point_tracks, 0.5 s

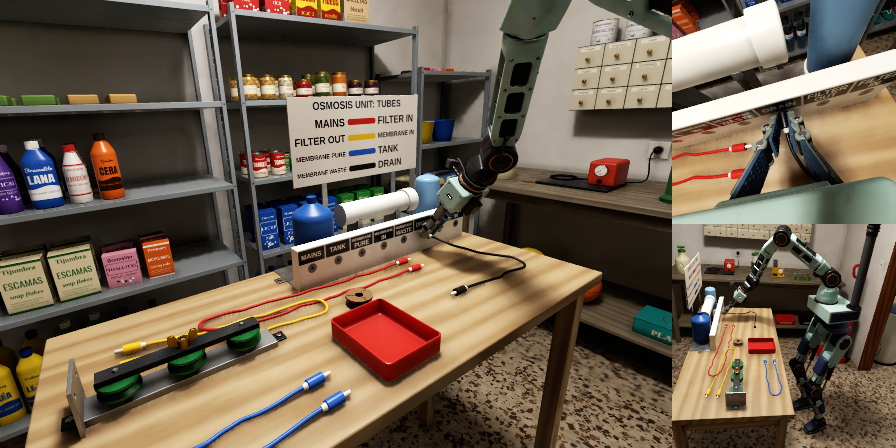R 250 16 940, -32 59 74, 83 -20 52, 14. Camera 379, -4 -95 -30
0: (453.9, 200.5, 0.851)
1: (423.9, 230.5, 0.931)
2: (432.8, 227.8, 0.949)

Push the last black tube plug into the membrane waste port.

0: (460.4, 196.3, 0.832)
1: (426.7, 228.2, 0.907)
2: (440.2, 223.9, 0.935)
